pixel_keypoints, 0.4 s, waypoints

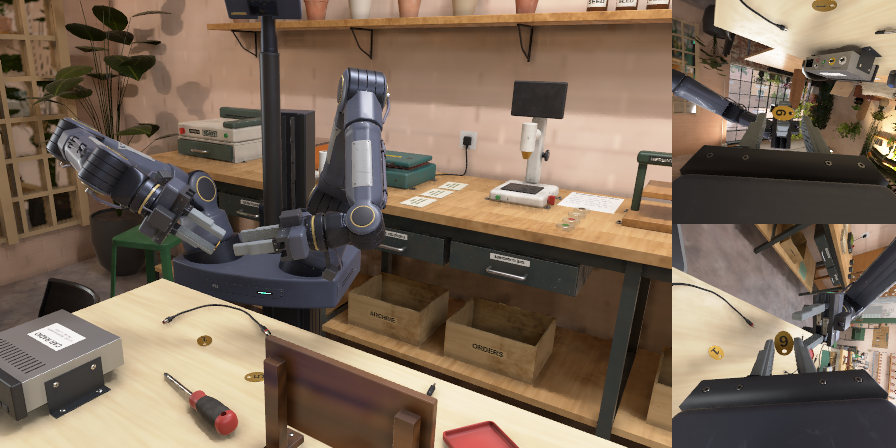R -225 29 992, 81 55 18, 58 -74 -35, 28. L -167 33 991, -98 13 12, -6 38 -92, 50. Camera 516, 1 -95 -30

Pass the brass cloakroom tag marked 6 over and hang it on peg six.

R321468500372535499383510501 L450517503382542505391517504
